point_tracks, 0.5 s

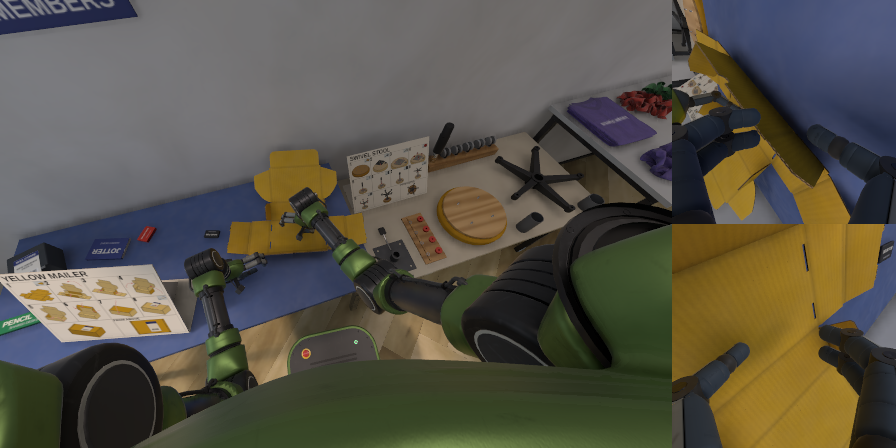R -170 10 962, -57 22 80, -79 -42 -45, 69, tips 0 -44 143, 12 42 145, -12 42 144. L -273 152 876, 60 -1 80, -63 60 49, 42, tips 0 30 129, 12 -29 130, -12 -29 130. Base. Camera 903, 0 -49 -87
0: (306.7, 218.6, 0.866)
1: (302.0, 230.0, 0.982)
2: (282.7, 220.8, 0.942)
3: (0.000, -0.044, 0.143)
4: (0.012, 0.042, 0.145)
5: (-0.012, 0.042, 0.144)
10: (228.7, 270.2, 0.781)
11: (256.1, 268.9, 0.892)
12: (264.3, 260.2, 0.861)
13: (0.000, 0.030, 0.129)
14: (0.012, -0.029, 0.130)
15: (-0.012, -0.029, 0.130)
base: (0.000, 0.000, 0.000)

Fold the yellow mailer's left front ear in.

0: (300.0, 214.5, 0.884)
1: (298.7, 226.1, 1.002)
2: (279.7, 231.7, 0.948)
5: (-0.012, 0.042, 0.145)
10: (228.7, 270.2, 0.781)
11: (256.0, 269.0, 0.892)
12: (264.3, 260.2, 0.861)
13: (0.000, 0.030, 0.130)
14: (0.012, -0.029, 0.131)
15: (-0.012, -0.029, 0.131)
